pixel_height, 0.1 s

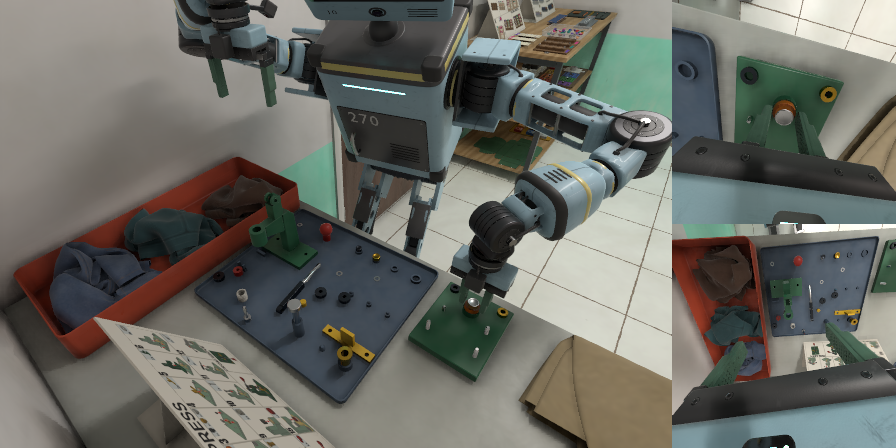R -187 259 713, 0 100 0, 87 0 -49, 110. L 261 645 500, 0 100 0, 76 0 -65, 34. Base. Camera 701, -3 64 77, 100 5 0

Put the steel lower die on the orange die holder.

R245093442 L472301056500500500505
